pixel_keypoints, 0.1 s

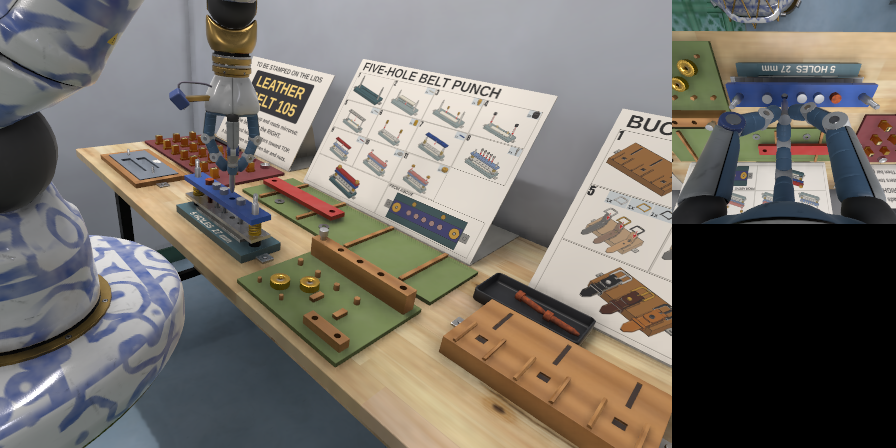R -179 -103 725, -11 89 44, -24 -45 86, 10, tips 0 -12 146, 12 7 146, -12 6 146. Base. Camera 386, 10 -89 -44

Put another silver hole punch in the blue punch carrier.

R396320511396428517396421504t500510495i487492492m513492492 B500500500
